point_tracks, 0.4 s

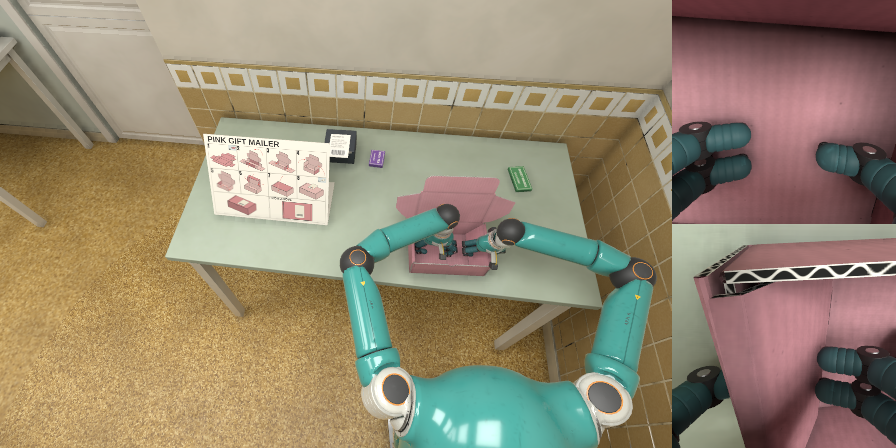R 472 93 1259, -2 31 95, -100 -6 0, 37, tips 0 -26 129, 12 28 131, -12 27 131. L 329 99 1290, 5 51 86, -100 -2 6, 40, tips 0 29 129, 12 -28 130, -12 -28 130. Base. Camera 1174, -3 -51 -86
0: (492.5, 241.7, 1.144)
1: (485.9, 251.7, 1.259)
2: (468.9, 250.7, 1.258)
3: (0.000, -0.026, 0.129)
4: (0.012, 0.028, 0.131)
5: (-0.012, 0.027, 0.131)
10: (438.4, 234.8, 1.187)
11: (422.8, 251.8, 1.292)
12: (440.8, 252.2, 1.288)
13: (0.000, 0.029, 0.129)
14: (0.012, -0.028, 0.130)
15: (-0.012, -0.028, 0.130)
base: (0.000, 0.000, 0.000)

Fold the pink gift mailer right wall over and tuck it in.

0: (492.2, 250.7, 1.142)
1: (482.5, 250.5, 1.262)
2: (473.9, 250.2, 1.263)
3: (0.000, -0.010, 0.120)
4: (0.012, 0.011, 0.123)
5: (-0.012, 0.010, 0.123)
10: (437.5, 236.6, 1.199)
11: (421.2, 253.7, 1.302)
12: (439.8, 254.3, 1.299)
14: (0.012, -0.028, 0.132)
15: (-0.012, -0.035, 0.135)
